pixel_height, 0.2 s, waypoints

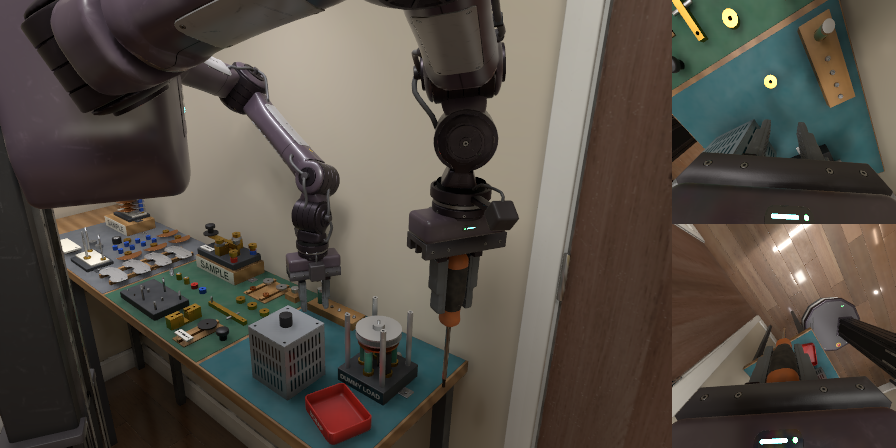R 143 314 549, 0 100 0, -94 0 -34, 29. L -55 550 950, 0 100 0, 96 0 26, 37. Base. Camera 647, 0 36 93, 100 1 0

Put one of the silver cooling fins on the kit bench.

R450298334499500500471 L326298127500499500500 B500500500
